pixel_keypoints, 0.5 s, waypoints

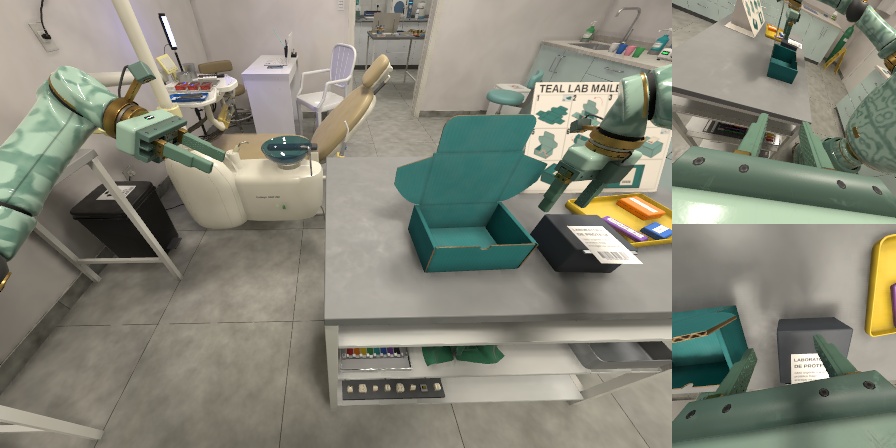R 488 -45 528, 0 74 67, 99 -11 12, 80. L -225 -116 447, 89 39 25, -3 57 -82, 44. Base. Head 0 43. Camera 1293, 0 -73 -68

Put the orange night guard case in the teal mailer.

R767389500 L304354500 B511451502
